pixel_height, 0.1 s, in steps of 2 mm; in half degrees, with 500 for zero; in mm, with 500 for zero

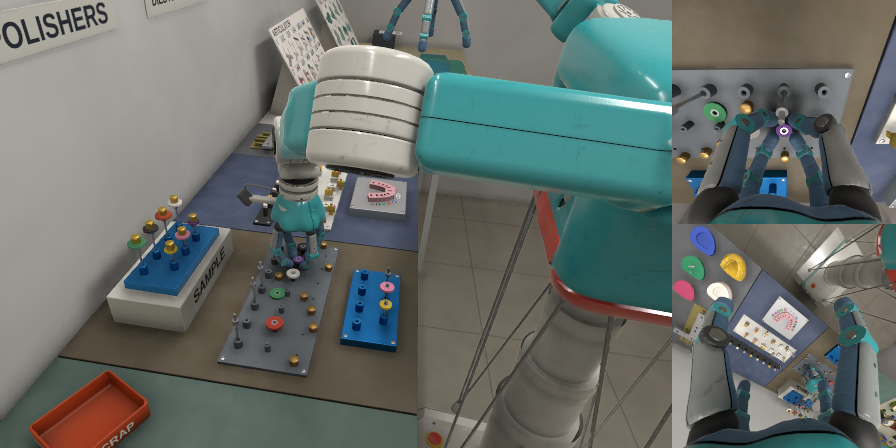R 175 159 884, 0 100 0, -26 0 -97, 126, tips 0 -73 123, 72 0 123, 0 72 123, -72 0 123. L -44 466 604, -1 100 0, -58 -1 81, 20, tips 0 16 124, 17 0 124, 0 -17 124, -18 0 123. Camera 1341, 2 55 84, 100 -4 0

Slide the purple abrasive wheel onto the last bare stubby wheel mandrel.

R426037591500500500500 L298257437500500500481t500494500i494500500m500507500r506500500
